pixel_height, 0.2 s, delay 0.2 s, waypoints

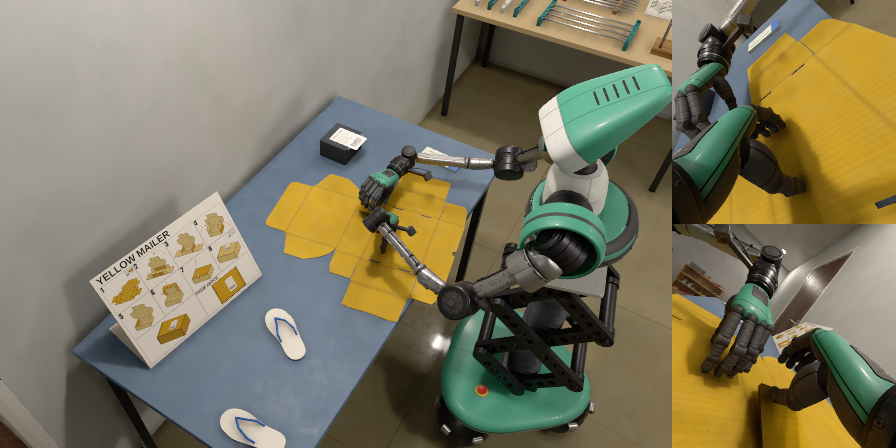R 124 1405 1346, -45 70 -55, -45 -71 -54, 36, tips 15 21 125, 21 72 125, 4 72 125, -12 72 122, -28 74 109. L 170 1446 1243, -1 100 1, -37 1 -93, 81, tips 15 1 124, 21 -94 125, 4 -95 125, -12 -95 122, -28 -95 107. Base. Camera 1462, 0 74 67, 100 0 0

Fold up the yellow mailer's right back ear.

R372203063500500500501t500500499i500500500m500500500l500500500 L387241005498500500501t500497501i500501501m499495501r500500500l500500500 B501500500
